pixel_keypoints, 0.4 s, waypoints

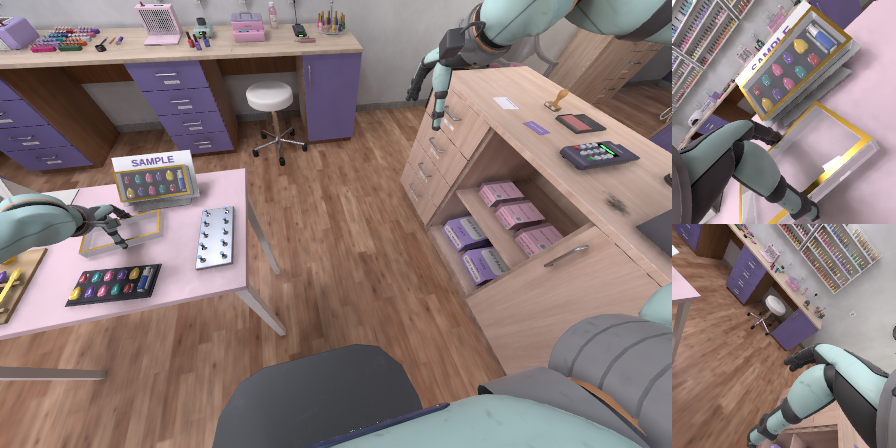R 156 -205 399, -4 57 82, -23 -80 55, 81, tips 13 -10 103, 18 89 104, 3 90 105. L -550 17 584, -4 57 82, 41 76 -51, 81, tips 12 8 103, 18 -89 104, 3 -88 106. Base. Camera 528, 4 -57 -82

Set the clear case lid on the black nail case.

R617195500 L242456473283523483287485473t501496501i500505501m500502500 B500500500
